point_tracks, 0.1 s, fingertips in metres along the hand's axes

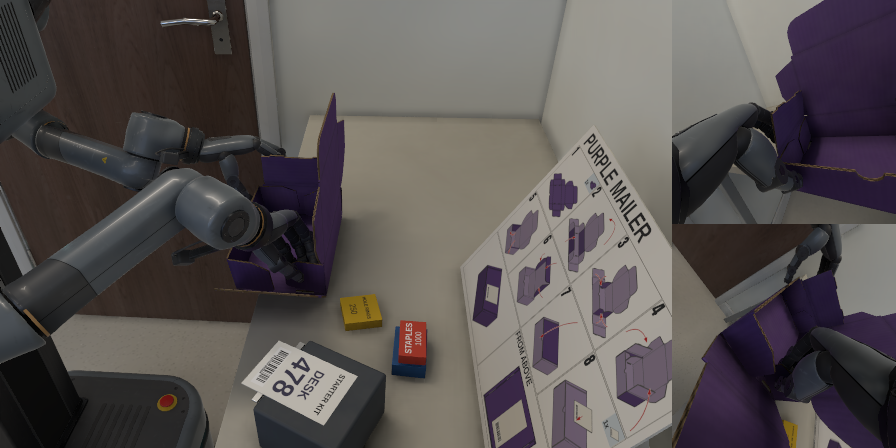R -61 72 879, 48 73 49, 8 -59 80, 0, tips 16 38 123, 24 53 125, 6 51 123, -13 50 119. L -124 -69 1027, 55 75 36, -77 62 -11, 60, tips 17 -8 124, 27 -85 125, 6 -85 124, -16 -86 121. Base. Camera 1394, -2 -81 -59
0: (254.0, 212.4, 0.820)
1: (295.2, 273.7, 0.871)
2: (297.0, 265.2, 0.887)
3 thumb: (0.016, 0.038, 0.123)
4 index: (0.024, 0.053, 0.125)
5 middle: (0.006, 0.051, 0.123)
6 ring: (-0.013, 0.050, 0.119)
10: (225.4, 131.9, 0.983)
11: (249.2, 198.8, 1.023)
12: (283.8, 171.7, 1.031)
13 thumb: (0.017, -0.008, 0.124)
14 index: (0.027, -0.085, 0.125)
15 middle: (0.006, -0.085, 0.124)
16 ring: (-0.016, -0.086, 0.121)
base: (0.000, 0.000, 0.000)

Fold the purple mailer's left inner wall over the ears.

0: (254.4, 217.2, 0.826)
1: (294.2, 278.1, 0.878)
2: (295.9, 269.6, 0.894)
3 thumb: (0.020, 0.061, 0.113)
4 index: (0.023, 0.037, 0.118)
5 middle: (0.006, 0.047, 0.121)
10: (228.6, 132.3, 0.985)
11: (252.1, 198.6, 1.027)
12: (286.8, 173.3, 1.027)
13 thumb: (0.018, -0.009, 0.124)
14 index: (0.027, -0.083, 0.125)
15 middle: (0.006, -0.084, 0.124)
16 ring: (-0.016, -0.083, 0.121)
